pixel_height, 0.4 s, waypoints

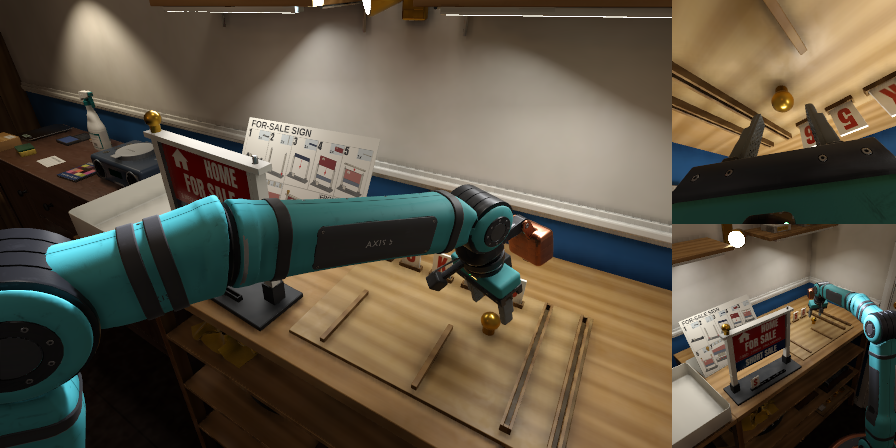R 266 521 555, 32 93 16, -47 0 88, 58. Base. Camera 600, -2 52 85, 100 4 0

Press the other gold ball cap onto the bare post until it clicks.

R490321034 B500500500
